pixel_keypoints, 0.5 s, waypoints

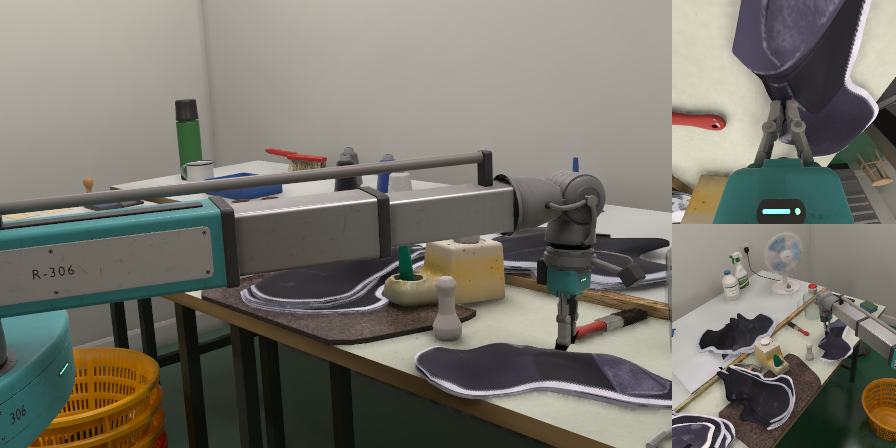R 322 156 1216, 0 99 15, -65 11 -75, 3. Camera 483, -6 -97 -22

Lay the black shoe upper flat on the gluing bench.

R733543503733667501727671504
